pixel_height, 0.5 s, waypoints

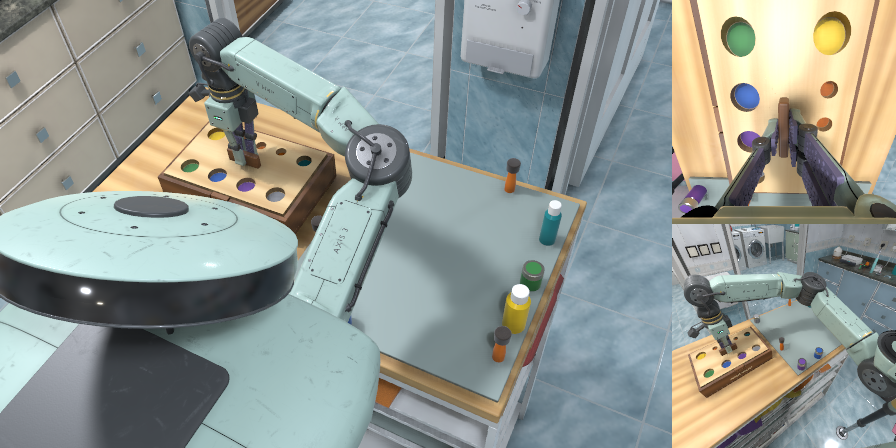R -251 902 979, 0 100 -1, 46 1 89, 12. Base. Camera 997, -6 75 66, 100 8 0

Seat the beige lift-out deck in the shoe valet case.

R242153094501500500489 B500500500
